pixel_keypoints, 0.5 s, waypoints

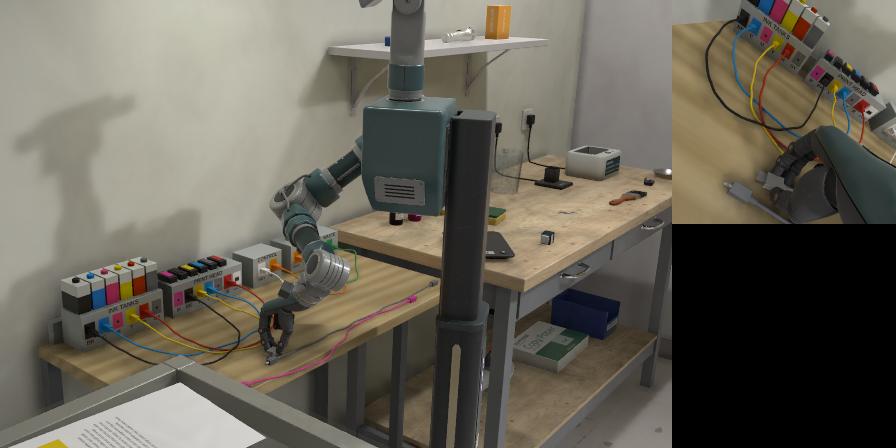R -129 258 1660, -11 97 24, -78 -23 58, 7, tips 14 35 124, 24 58 126, 6 57 124, -10 40 63, -21 39 57. Base. Camera 746, 2 -96 -29

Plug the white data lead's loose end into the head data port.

R441574505438656507433651506t504529487i497484494m500489494r500500495l500501497 B500500500
